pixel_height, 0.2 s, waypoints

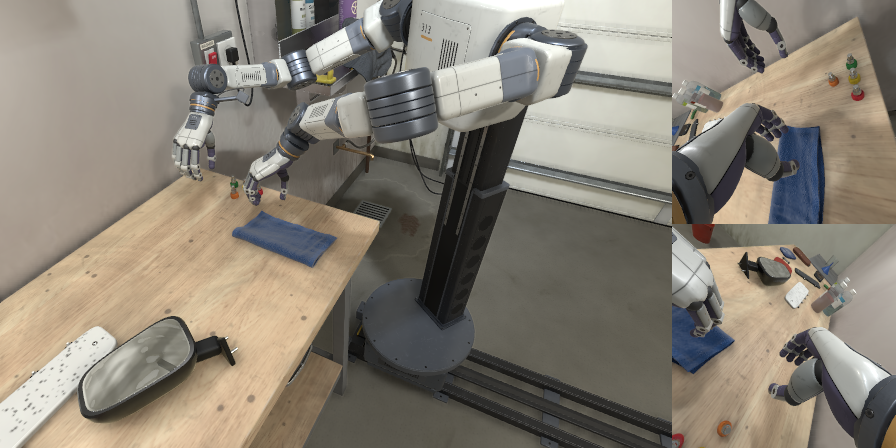R -333 523 834, -2 100 -5, -29 -6 -96, 46, tips 15 16 124, 21 77 125, 4 77 125, -13 78 122, -28 80 109. L -165 567 787, 0 100 -4, 100 0 5, 46, tips 15 -16 125, 21 -77 125, 4 -77 125, -12 -78 122, -28 -80 109. Base. Camera 671, 0 64 77, 100 0 0

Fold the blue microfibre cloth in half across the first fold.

R200168152501500500501t500500500i500500500m500500500r500500500l500500500 L256197091501519497499t500500500i500500501m500501500r500500500l500500500
